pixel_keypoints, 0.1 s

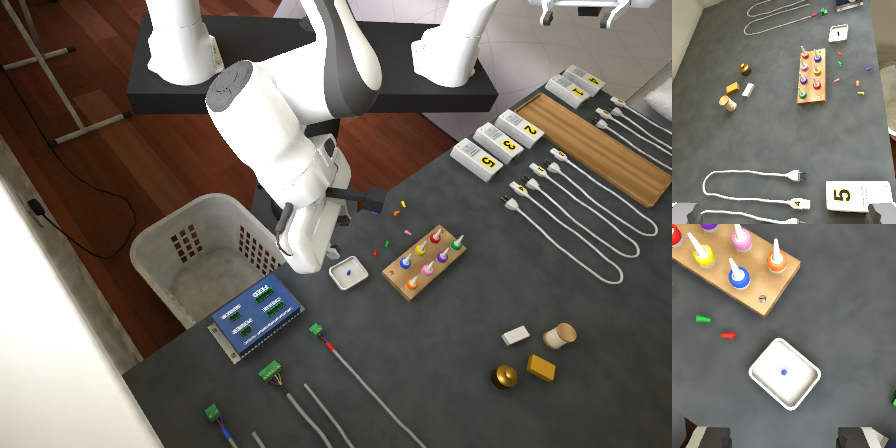R 3 16 624, 44 62 65, -26 78 -57, 51. L 407 -348 666, -44 90 -2, -73 -35 59, 80. Camera 640, 12 -56 -82

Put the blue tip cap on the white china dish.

R453419470502464489484540460 L768119500
